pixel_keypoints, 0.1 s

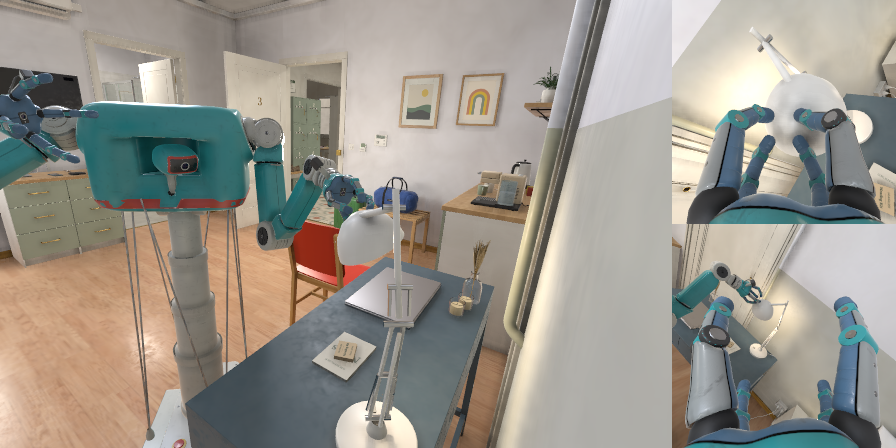R -513 -191 579, 99 14 -8, -14 48 -87, 126, tips 0 -73 123, 72 0 123, 0 72 123, -72 0 123. L 48 -33 665, 43 52 -74, -89 11 -44, 34, tips 0 23 123, 23 0 123, 0 -24 123, -23 0 123. Camera 574, 4 -95 -30

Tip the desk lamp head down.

R168335500 L498441499509478497533474501t500500500i501500500m500500500r497500502
